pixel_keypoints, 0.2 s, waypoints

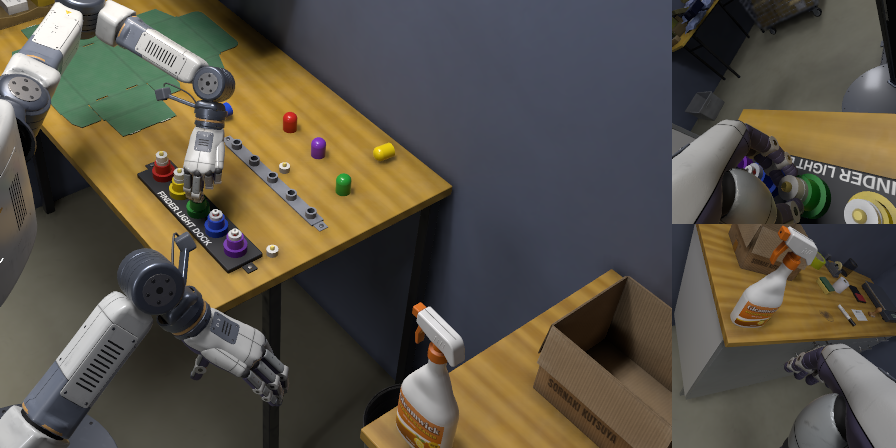R -137 216 1348, -5 73 69, 99 12 -5, 96, tips 15 -12 123, 21 106 124, 4 106 125, -13 107 122, -28 104 102. L -284 -70 1983, -7 71 70, 13 -69 71, 18, tips 15 -29 124, 23 -62 125, 6 -62 125, -10 -43 56, -22 -42 51. Base. Camera 1393, 5 -73 -69

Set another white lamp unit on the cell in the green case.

R400644500 L360381500364438501360459499t500504500i500496500m500496500r500500500l500500500 B500500500
